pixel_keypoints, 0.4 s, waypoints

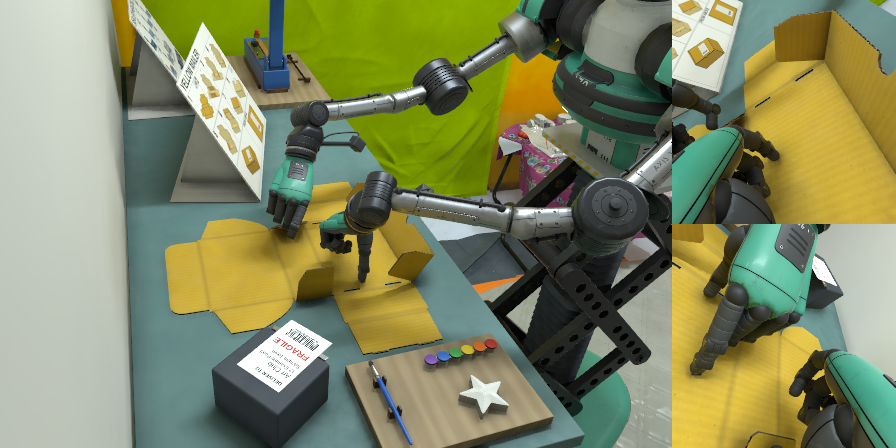R -84 13 1133, -22 85 48, -4 48 -87, 31, tips 15 15 107, 16 78 108, 6 44 74, -10 40 66, -21 39 60. L 28 70 1099, -2 85 53, 43 49 -76, 55, tips 15 -3 124, 14 -101 123, 6 -44 74, -10 -40 66, -22 -39 60. Base. Camera 689, 4 -83 -56

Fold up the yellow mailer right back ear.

R469427499458501497455519501t500500500i500501501m500500501r500499500l501499500 L516472501522571502506542499t500500500i503512502m500500500l500500500 B500500500
